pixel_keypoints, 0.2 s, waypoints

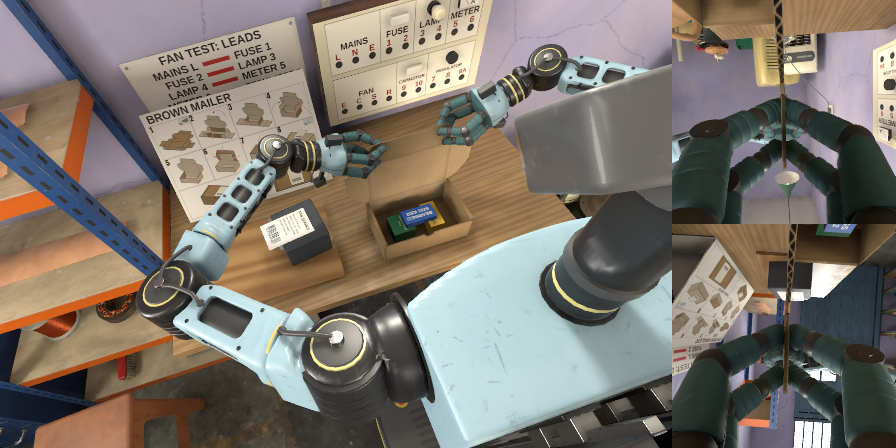R 230 -195 771, -81 49 32, 29 81 -51, 0, tips 19 -4 129, 19 8 129, -19 7 128, -19 -5 127. L 86 -150 763, 93 -11 35, -29 -81 51, 0, tips 19 5 130, 19 -7 130, -19 -6 131, -19 6 130. Base. Camera 1559, -12 -56 -82

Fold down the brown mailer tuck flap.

R664325487606363491610375496t500526481i500463468m500465472r500533473 L489410488540395491543407495t500472480i500541462m500542460r500460462 B500500500
